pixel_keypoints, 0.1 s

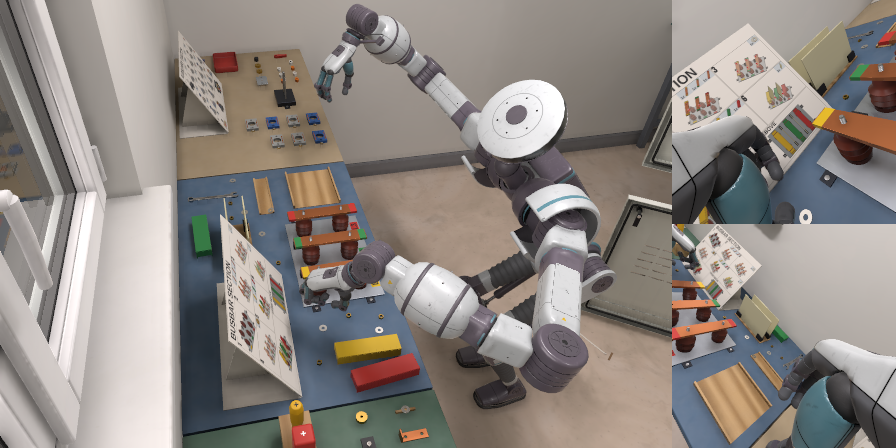R 2 -447 1956, -2 75 66, -80 38 -46, 52, tips 21 22 153, 30 94 155, 6 94 154. L -32 217 1526, -6 74 67, 97 19 -13, 17, tips 24 -30 134, 26 -81 135, 9 -55 92. Base. Camera 1262, 2 -75 -66

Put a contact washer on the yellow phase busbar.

R500255500509298501490309499t500500500i500501500 L490591504493637504482635503t500498500i500498500m500500501 B500500500
